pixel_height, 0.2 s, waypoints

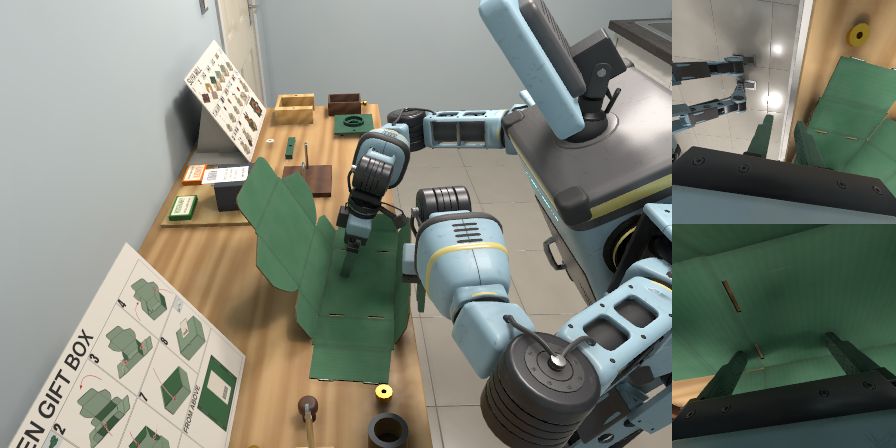R -2 712 941, -27 96 3, -10 0 -100, 109. L 144 631 683, 1 99 10, -99 0 12, 30. Base. Camera 729, -2 56 83, 100 4 0

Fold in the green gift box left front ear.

R347261000499499498501 L429317066500500500500 B500500500
